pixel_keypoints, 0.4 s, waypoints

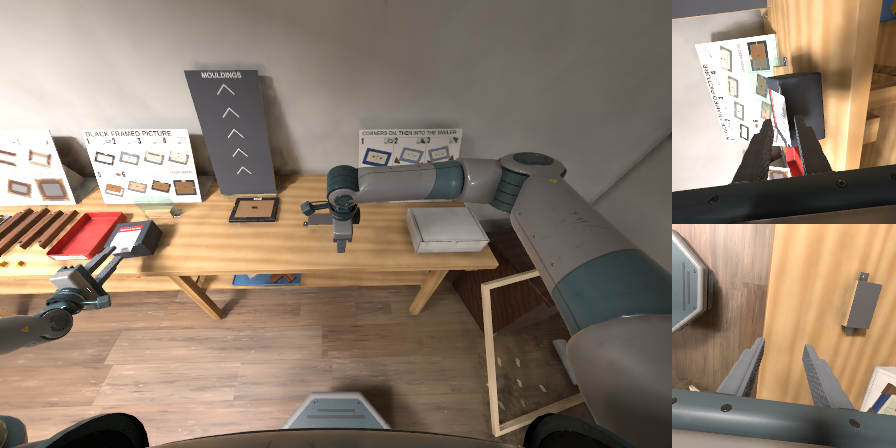R 14 49 718, -1 50 87, -2 -87 50, 54. L -716 99 752, -16 -54 83, 5 83 55, 30. Base. Head 0 48. Camera 712, 0 -67 -75

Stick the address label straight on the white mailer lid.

R505493500 L255578514285547512276529513 B500500500
